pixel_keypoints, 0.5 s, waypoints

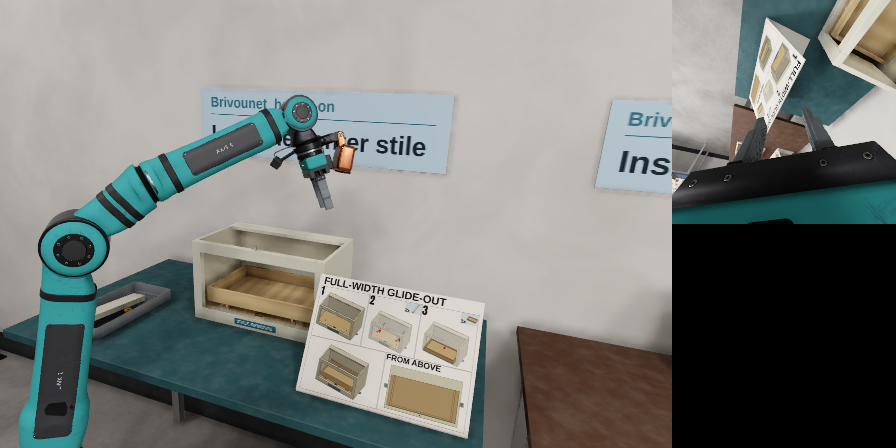R -26 -51 1043, 30 93 19, -24 -11 96, 50. Base. Camera 687, 4 -97 -26

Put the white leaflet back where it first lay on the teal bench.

R450363464470436489461430485 B500500500
